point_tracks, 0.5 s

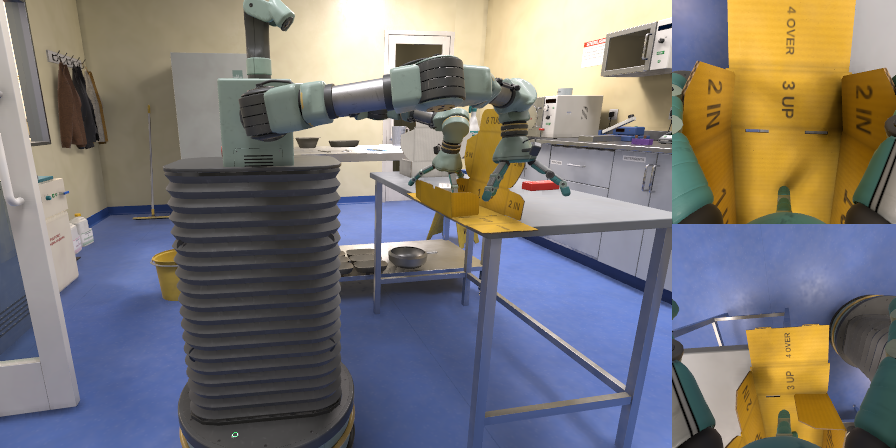R 428 -58 977, 5 99 11, -90 -1 43, 142, tips 0 -109 127, 95 55 129, -96 55 129. L 355 -108 1369, -5 84 54, 75 -32 57, 142, tips 0 109 127, 91 -52 132, -96 -55 128. Base. Camera 1071, -1 -97 -25
0: (513.2, 148.5, 0.963)
1: (551.1, 198.4, 0.942)
2: (477.5, 199.6, 1.011)
3: (0.000, -0.109, 0.127)
4: (0.095, 0.055, 0.129)
5: (-0.096, 0.055, 0.129)
10: (447.3, 158.1, 1.304)
11: (454.3, 184.7, 1.415)
12: (425.2, 198.0, 1.322)
13: (0.000, 0.109, 0.127)
14: (0.091, -0.052, 0.132)
15: (-0.096, -0.055, 0.128)
base: (0.000, 0.000, 0.000)

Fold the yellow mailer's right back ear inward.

0: (535.5, 134.9, 0.952)
1: (577.4, 183.2, 0.909)
2: (501.6, 188.7, 1.005)
3: (0.000, -0.110, 0.126)
4: (0.096, 0.055, 0.128)
5: (-0.095, 0.055, 0.129)
10: (447.0, 162.3, 1.303)
11: (453.4, 187.5, 1.418)
12: (423.4, 201.4, 1.328)
13: (0.000, 0.115, 0.121)
14: (0.098, -0.057, 0.126)
15: (-0.090, -0.055, 0.132)
base: (0.000, 0.000, -0.001)
